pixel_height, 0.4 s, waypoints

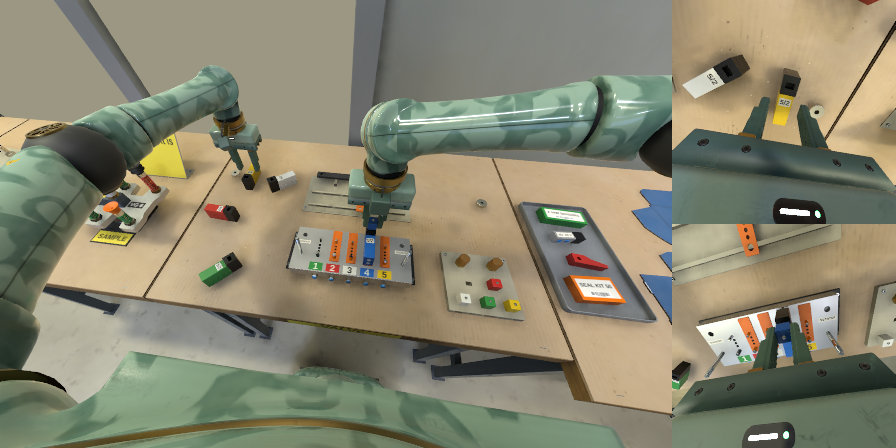R 79 387 280, 0 100 0, 99 0 -13, 19. L -256 437 516, -1 100 0, -99 -1 12, 40. Base. Camera 496, 0 82 58, 100 0 0

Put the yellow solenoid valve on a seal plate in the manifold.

R371223096500500500481 L251173028500500499460 B500500500
